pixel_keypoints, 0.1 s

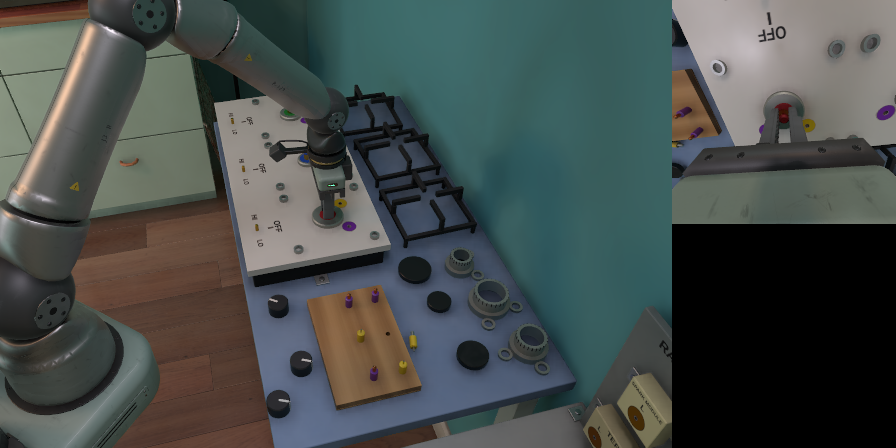R -17 -29 1143, 0 72 69, -20 -68 71, 13. Base. Camera 854, 0 -72 -69

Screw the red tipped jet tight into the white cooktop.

R490402499490480504492471495 B500500500
